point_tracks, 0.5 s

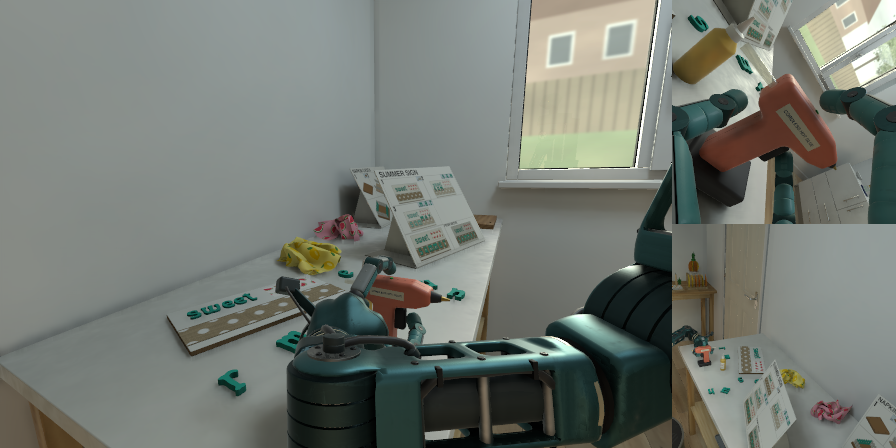R 71 106 449, 54 -19 82, 73 -37 -57, 70, tips 0 -43 152, 37 22 151, -37 22 151. Base. Camera 287, -3 -98 -19
0: (341.4, 339.7, 0.350)
1: (360.8, 305.1, 0.474)
2: (413.5, 289.7, 0.423)
3: (0.000, -0.043, 0.152)
4: (0.037, 0.022, 0.151)
5: (-0.037, 0.022, 0.151)
base: (0.000, 0.000, 0.000)

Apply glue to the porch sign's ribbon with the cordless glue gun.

0: (345.5, 336.4, 0.357)
1: (365.0, 302.6, 0.479)
2: (413.5, 288.1, 0.432)
3: (0.000, -0.038, 0.145)
4: (0.033, 0.020, 0.144)
5: (-0.033, 0.020, 0.144)
